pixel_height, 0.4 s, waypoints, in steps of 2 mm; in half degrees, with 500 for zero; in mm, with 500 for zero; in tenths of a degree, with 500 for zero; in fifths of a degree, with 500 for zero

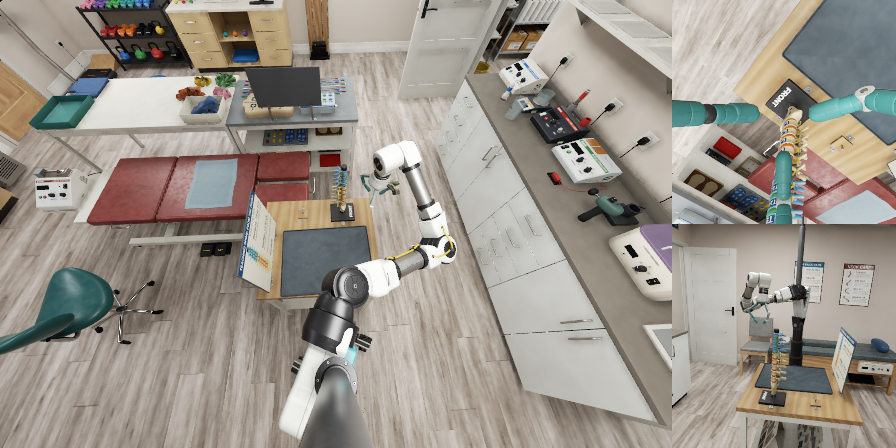R 164 832 584, -1 98 18, -97 3 -23, 47, tips 0 -30 167, 26 15 167, -26 15 167. Base. Head -69 61. Camera 2031, 0 88 47, 100 0 0

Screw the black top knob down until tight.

R372197599499500500501t500499500i499501500m500500500 B500500500
